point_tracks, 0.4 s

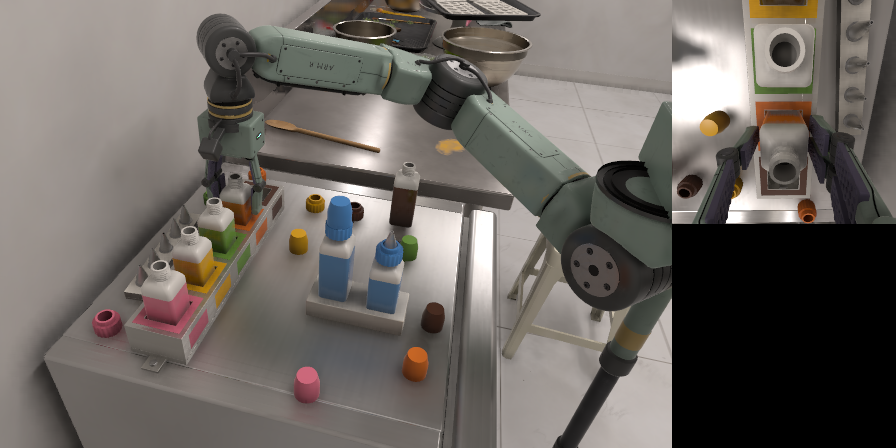R -161 -40 820, -6 81 59, -97 -19 17, 55. Base. Camera 538, 5 -81 -58
0: (231.1, 130.4, 0.749)
1: (257.5, 202.4, 0.813)
2: (214.7, 193.8, 0.826)
base: (0.000, 0.000, 0.000)

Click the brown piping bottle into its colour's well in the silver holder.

0: (229.1, 116.8, 0.737)
1: (256.9, 190.9, 0.801)
2: (213.6, 182.9, 0.814)
